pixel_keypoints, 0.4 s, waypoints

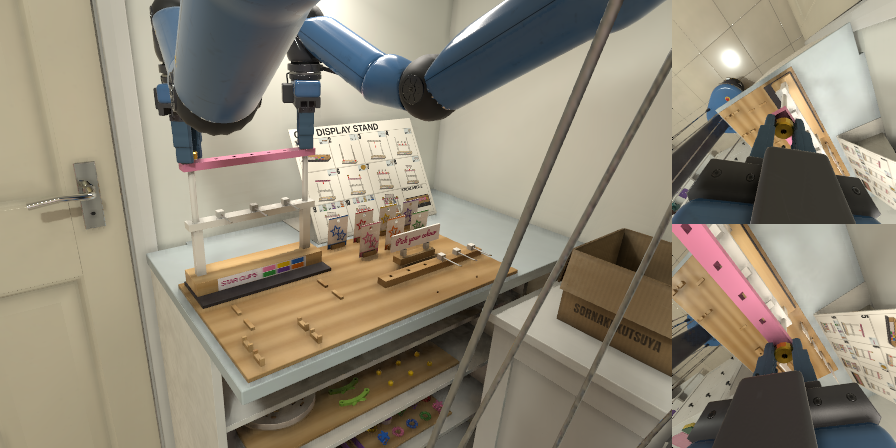R -64 -172 954, -3 93 37, -18 -37 91, 25. L -263 -126 825, -2 93 37, 13 -37 92, 27. Base. Camera 483, 2 -93 -37

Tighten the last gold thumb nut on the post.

R469285501462377509474374492 L346290500364393486343397516 B500500500
